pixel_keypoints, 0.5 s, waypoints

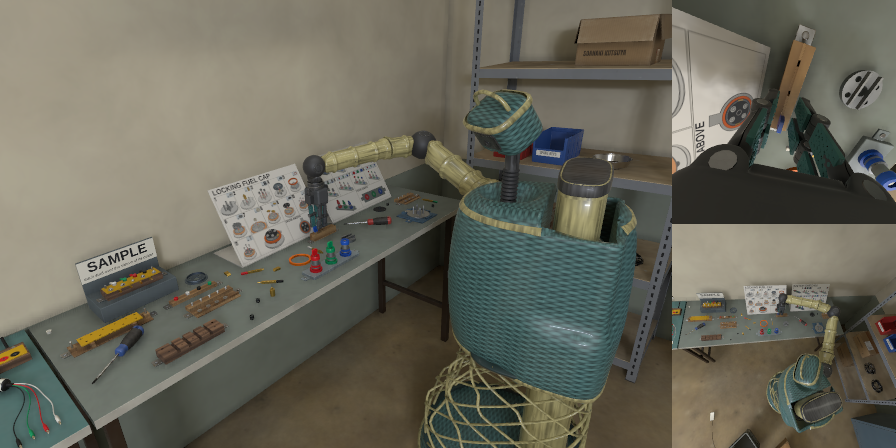R -69 -6 1750, 6 92 39, 73 23 -65, 24. Base. Camera 735, -6 -92 -39

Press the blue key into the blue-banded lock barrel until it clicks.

R479458502478497502486501502 B500500500
